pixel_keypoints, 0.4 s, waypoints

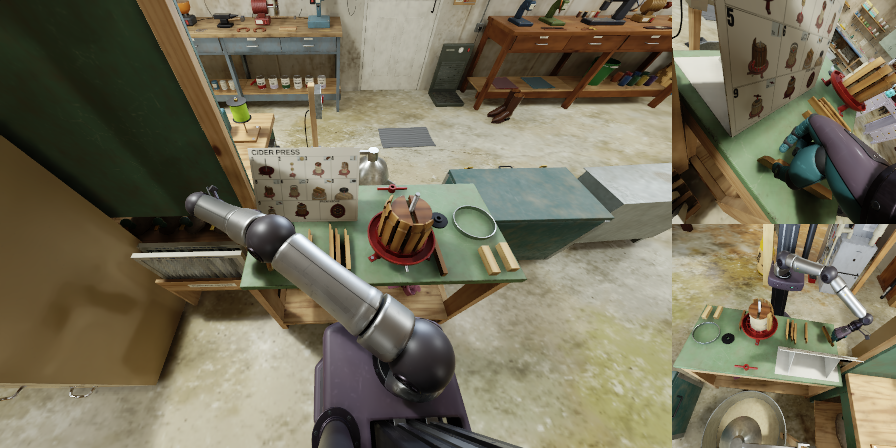R -303 20 864, 0 59 80, 92 -31 23, 9, tips 15 30 124, 15 63 125, 7 44 74, -10 40 66, -21 39 59. Base. Camera 772, 0 -59 -81

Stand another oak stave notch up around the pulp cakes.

R414485537421515534426513531t500504500i501495500m500500500r500500500l500500500 B500500500
